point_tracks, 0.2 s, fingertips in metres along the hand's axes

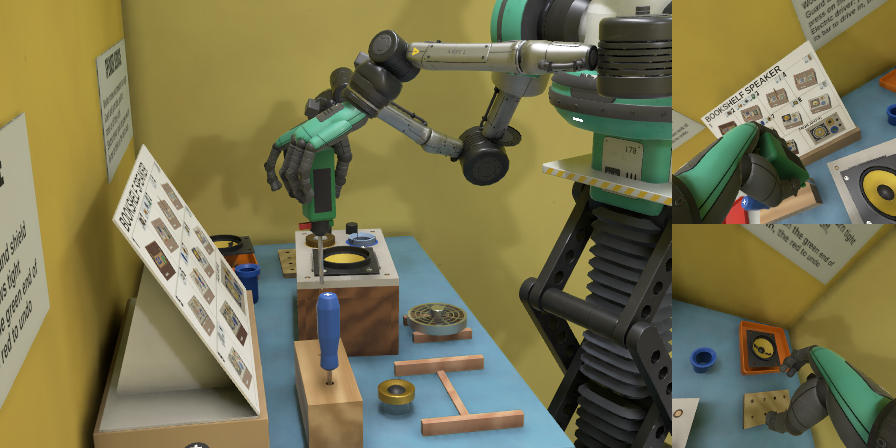R -84 -76 1595, 1 96 29, -91 -11 39, 60, tips 15 9 124, 24 84 125, 6 84 125, -10 40 66, -21 39 60. L -27 -49 1184, -2 93 36, 98 -6 21, 36, tips 17 -21 124, 22 -72 126, 5 -71 125, -13 -67 121, -28 -66 109. Base. Camera 593, -2 -95 -30
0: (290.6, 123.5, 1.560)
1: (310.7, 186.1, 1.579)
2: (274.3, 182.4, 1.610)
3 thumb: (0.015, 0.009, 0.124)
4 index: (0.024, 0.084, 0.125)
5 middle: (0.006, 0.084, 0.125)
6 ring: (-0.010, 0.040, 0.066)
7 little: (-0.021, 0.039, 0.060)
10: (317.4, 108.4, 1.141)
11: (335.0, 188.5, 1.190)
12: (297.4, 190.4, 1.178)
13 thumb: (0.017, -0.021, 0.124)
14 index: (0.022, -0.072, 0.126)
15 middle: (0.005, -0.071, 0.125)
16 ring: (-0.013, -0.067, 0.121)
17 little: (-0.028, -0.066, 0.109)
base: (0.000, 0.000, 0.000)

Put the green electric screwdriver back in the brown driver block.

0: (290.6, 123.2, 1.559)
1: (310.7, 185.8, 1.579)
2: (274.1, 182.0, 1.610)
6 ring: (-0.010, 0.040, 0.067)
7 little: (-0.021, 0.039, 0.059)
10: (318.0, 129.7, 1.097)
11: (330.6, 212.1, 1.145)
12: (302.5, 214.0, 1.135)
13 thumb: (0.021, -0.059, 0.110)
14 index: (0.021, -0.051, 0.120)
15 middle: (0.005, -0.061, 0.122)
16 ring: (-0.012, -0.061, 0.119)
